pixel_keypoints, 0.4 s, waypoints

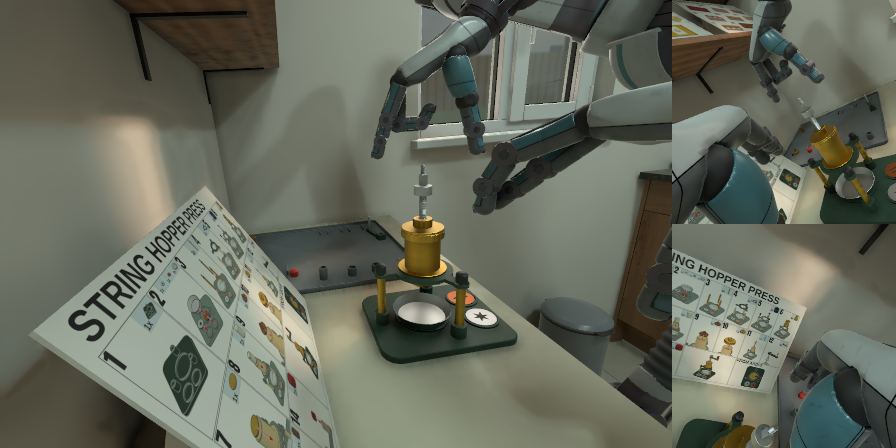R 134 -117 453, 6 95 30, -98 0 20, 85, tips 21 -13 152, 22 129 153, 8 54 94. L 205 14 268, -21 76 61, 57 60 -56, 119, tips 21 14 152, 30 -130 154, 6 -130 154. Base. Camera 344, -7 -95 -30

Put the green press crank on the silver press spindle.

R582243575606366570555370569t500518502i499480502m500500499 L851320500t500500500i500500500m500500500 B500500500
